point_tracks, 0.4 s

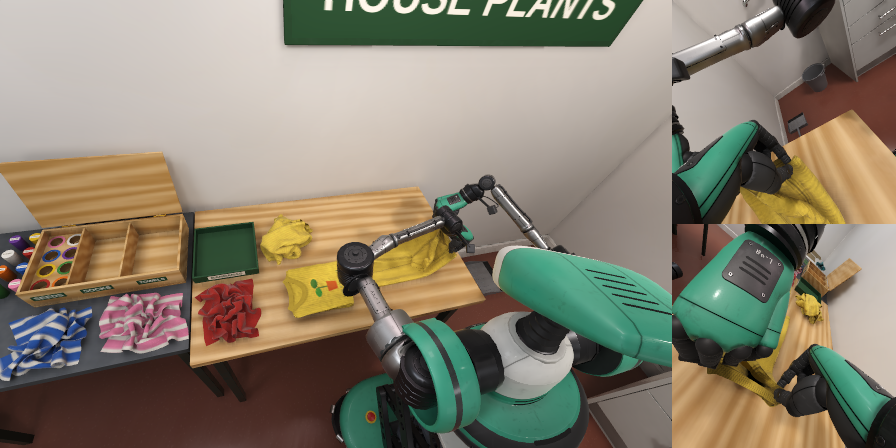R 386 1 1151, -10 63 77, -98 6 -18, 0, tips 16 39 124, 17 53 125, 7 45 63, -10 43 56, -22 41 51. L 413 93 1082, -10 63 77, -92 24 -31, 0, tips 14 -40 123, 16 -54 124, 6 -45 62, -10 -43 56, -22 -42 51. Base. Camera 971, 10 -64 -76
0: (450.6, 201.2, 1.059)
1: (440.5, 223.0, 1.153)
2: (435.6, 223.3, 1.150)
3: (0.016, 0.039, 0.124)
4: (0.017, 0.053, 0.125)
5: (0.007, 0.045, 0.063)
6: (-0.010, 0.043, 0.056)
7: (-0.022, 0.041, 0.051)
10: (467.3, 228.5, 0.989)
11: (450.2, 250.1, 1.079)
12: (454.7, 248.6, 1.085)
13: (0.014, -0.040, 0.123)
14: (0.016, -0.054, 0.124)
15: (0.006, -0.045, 0.062)
16: (-0.010, -0.043, 0.056)
17: (-0.022, -0.042, 0.051)
base: (0.000, 0.000, 0.000)

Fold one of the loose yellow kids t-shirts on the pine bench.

0: (443.4, 196.1, 1.025)
1: (433.6, 219.0, 1.119)
2: (428.5, 219.3, 1.116)
3: (0.020, 0.070, 0.109)
4: (0.023, 0.024, 0.108)
7: (-0.021, 0.041, 0.051)
10: (460.6, 223.7, 0.955)
11: (443.4, 246.6, 1.044)
12: (448.2, 245.1, 1.051)
13: (0.019, -0.068, 0.108)
14: (0.023, -0.026, 0.108)
15: (0.006, -0.044, 0.063)
17: (-0.021, -0.041, 0.051)
